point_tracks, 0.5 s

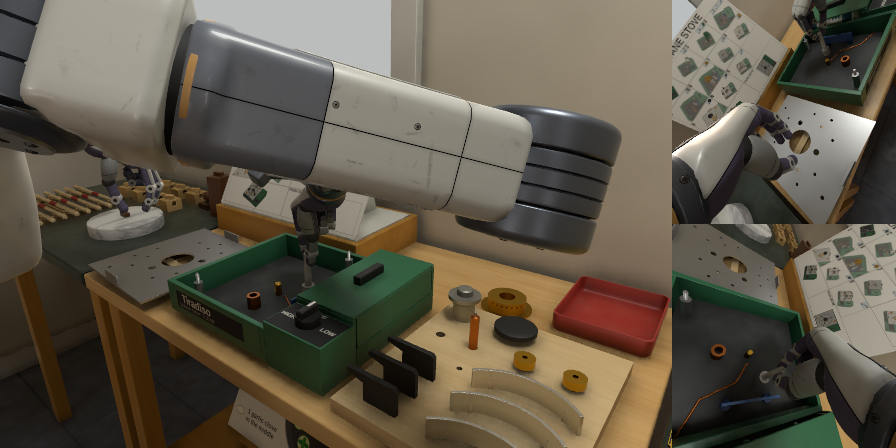R -45 52 782, 2 94 35, -34 -33 88, 0, tips 15 36 124, 16 56 125, 7 45 63, -10 43 56, -22 42 51. L -374 -36 877, 4 94 34, -97 12 -22, 24, tips 15 -27 124, 24 -66 125, 7 -67 125, -10 -40 66, -21 -39 59. Base. Camera 1186, -3 -94 -34
0: (305.1, 184.7, 0.739)
1: (309.6, 256.8, 0.773)
2: (306.2, 252.1, 0.791)
3: (0.015, 0.036, 0.124)
4: (0.016, 0.056, 0.125)
5: (0.007, 0.045, 0.063)
6: (-0.010, 0.043, 0.056)
7: (-0.022, 0.042, 0.051)
10: (121.7, 139.1, 0.836)
11: (121.3, 204.8, 0.872)
12: (146.4, 202.3, 0.882)
13: (0.015, -0.027, 0.124)
14: (0.024, -0.066, 0.125)
15: (0.007, -0.067, 0.125)
16: (-0.010, -0.040, 0.066)
17: (-0.021, -0.039, 0.059)
base: (0.000, 0.000, 0.000)

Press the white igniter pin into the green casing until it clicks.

0: (305.3, 189.6, 0.742)
1: (309.8, 261.2, 0.776)
2: (306.4, 256.5, 0.793)
3: (0.019, 0.067, 0.109)
4: (0.022, 0.027, 0.110)
6: (-0.011, 0.043, 0.056)
10: (121.6, 139.1, 0.837)
11: (121.2, 204.9, 0.873)
12: (146.4, 202.3, 0.882)
13: (0.015, -0.027, 0.125)
14: (0.024, -0.066, 0.126)
